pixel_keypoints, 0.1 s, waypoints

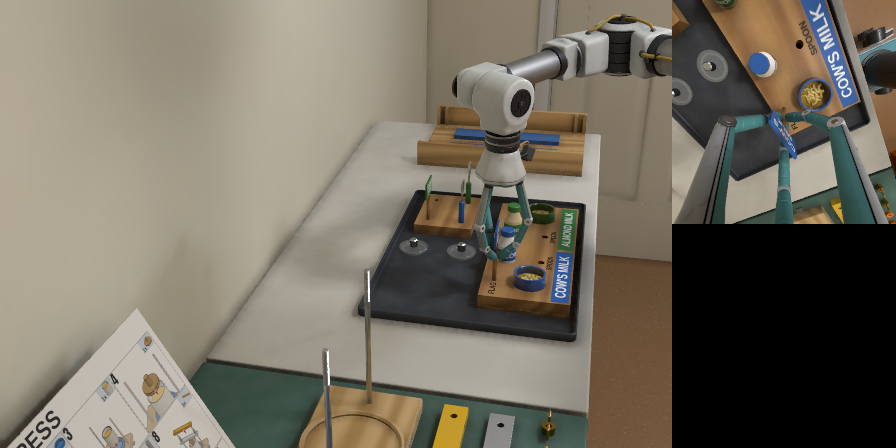R 288 52 1581, 3 90 44, 25 42 -87, 3, tips 0 -9 199, 6 4 199, -6 4 199. Base. Camera 836, -3 -90 -44

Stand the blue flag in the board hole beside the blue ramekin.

R661456501655543500659550503t500508497i488492495m511493495 B500500500
